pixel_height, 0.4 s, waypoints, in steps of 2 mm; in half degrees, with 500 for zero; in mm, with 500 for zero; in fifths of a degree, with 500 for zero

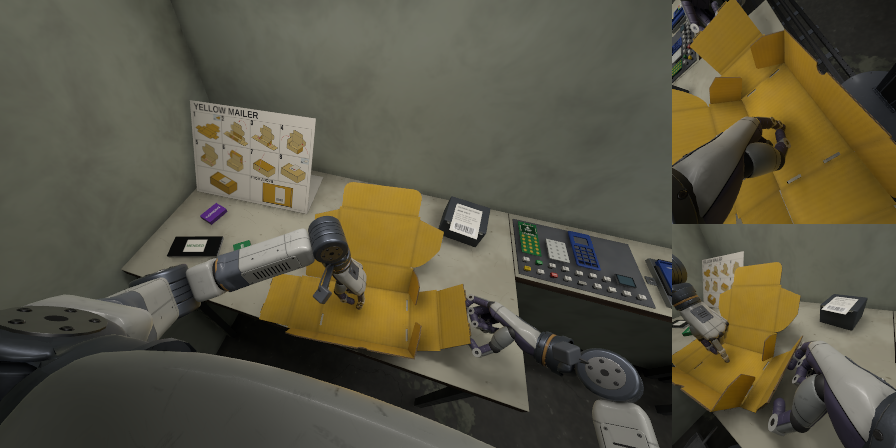R 275 588 170, -70 71 2, 3 0 100, 29, tips 16 16 107, 16 78 107, 6 44 75, -10 40 66, -21 39 60. L 5 639 269, -37 93 6, -91 -38 15, 0, tips 32 -78 95, 29 -110 122, 5 -40 64, -10 -38 58, -22 -38 54. Head 18 52. Camera 1535, 0 79 62, 100 0 0

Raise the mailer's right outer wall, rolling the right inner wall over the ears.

R460327473500500500515t502486515i499517516m500500500r500500500l500499499 L336294446500500502500i500499499m500500500r500500500l500500500
